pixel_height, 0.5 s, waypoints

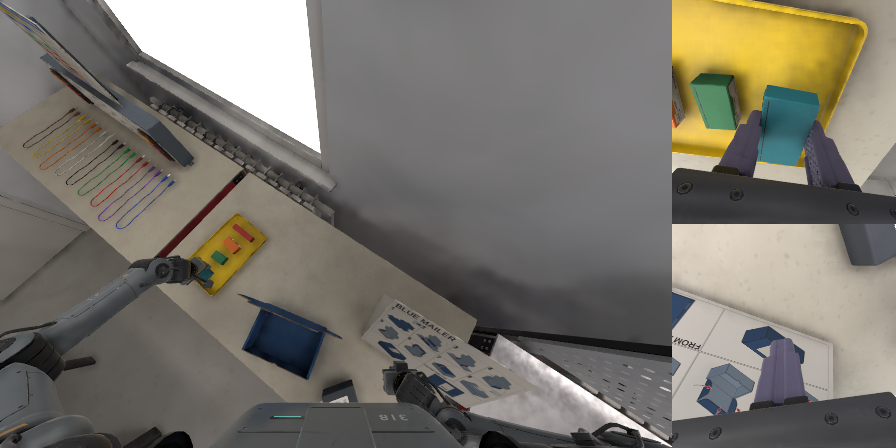R 177 811 -177, 0 100 0, -100 0 0, 0. L -541 910 151, -19 97 16, -66 0 -76, 43. Base. Head 0 69. Camera 967, 0 93 36, 100 0 0

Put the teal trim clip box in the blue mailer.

R393372156500500500501 L203286116499514500490 B500500500
